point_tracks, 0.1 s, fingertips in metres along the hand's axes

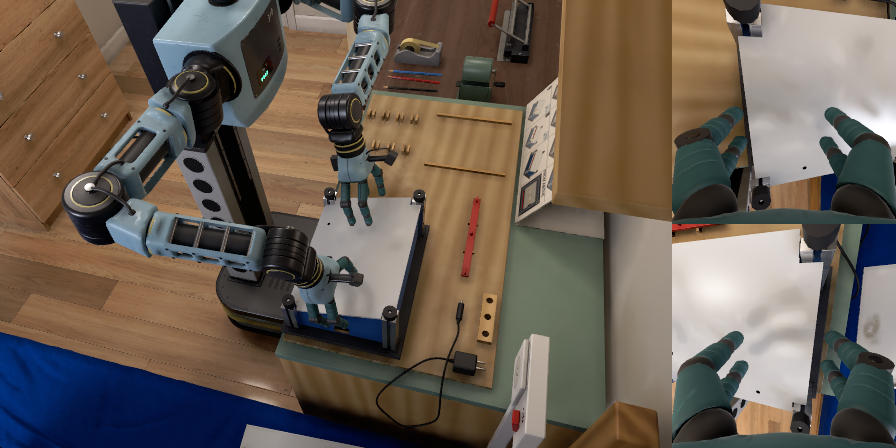R 6 137 985, 38 41 83, -18 91 -37, 84, tips 19 -50 131, 19 50 131, -19 51 131, -19 -50 131. L 66 -41 1111, 26 78 57, -33 63 -71, 85, tips 19 50 131, 19 -51 131, -19 -51 131, -19 50 131. Base. Camera 1793, -9 -60 -79
0: (311.4, 274.5, 0.886)
1: (342.9, 269.3, 1.005)
2: (333.2, 322.4, 0.966)
3 thumb: (0.019, -0.050, 0.131)
4 index: (0.019, 0.050, 0.131)
5 middle: (-0.019, 0.051, 0.131)
6 ring: (-0.019, -0.050, 0.131)
10: (352.2, 155.6, 1.042)
11: (358.5, 218.9, 1.074)
12: (372.7, 189.3, 1.148)
13 thumb: (0.019, 0.050, 0.131)
14 index: (0.019, -0.051, 0.131)
15 middle: (-0.019, -0.051, 0.131)
16 ring: (-0.019, 0.050, 0.131)
base: (0.000, 0.000, 0.000)

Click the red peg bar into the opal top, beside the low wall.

0: (310.0, 267.4, 0.870)
1: (342.1, 262.9, 0.988)
2: (332.2, 316.8, 0.950)
4 index: (0.019, 0.051, 0.131)
6 ring: (-0.019, -0.051, 0.131)
10: (351.9, 148.0, 1.025)
11: (358.3, 212.6, 1.057)
12: (372.8, 182.7, 1.131)
13 thumb: (0.019, 0.051, 0.131)
16 ring: (-0.019, 0.051, 0.131)
